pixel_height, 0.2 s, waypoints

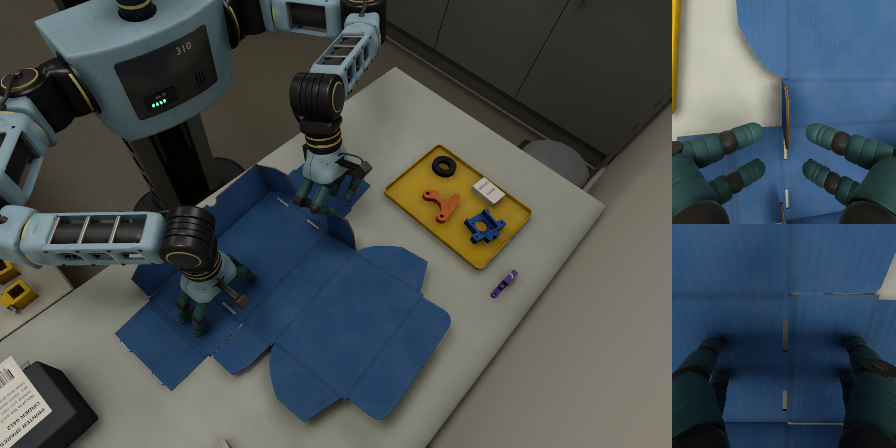R -168 725 270, 0 100 0, -62 0 -79, 112, tips 19 -66 131, 19 66 131, -19 66 131, -19 -66 131. L 34 654 422, 16 94 -32, -65 -14 -74, 32, tips 19 24 109, 19 -24 109, -19 -24 109, -19 24 109. Base. Camera 739, 5 86 51, 100 -6 0

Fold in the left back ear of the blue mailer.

R219299002500502500490t501502501i500492502m500491503r500510503 L339180091508502513501t500500500i500500500m500500500r500500500 B500500500
